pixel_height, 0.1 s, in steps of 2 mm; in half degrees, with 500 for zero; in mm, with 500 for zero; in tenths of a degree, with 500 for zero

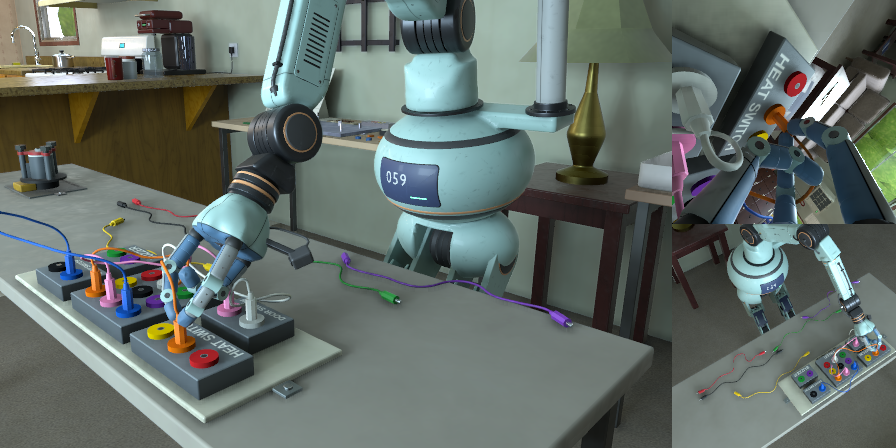R -171 290 620, -42 73 -54, -47 -68 -56, 19, tips 0 29 102, 9 8 146, -9 8 145. Base. Camera 1068, 0 28 96, 100 1 0

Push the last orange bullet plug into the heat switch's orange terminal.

R185312391501500499483t500500500i488495494m513494493 B500500500
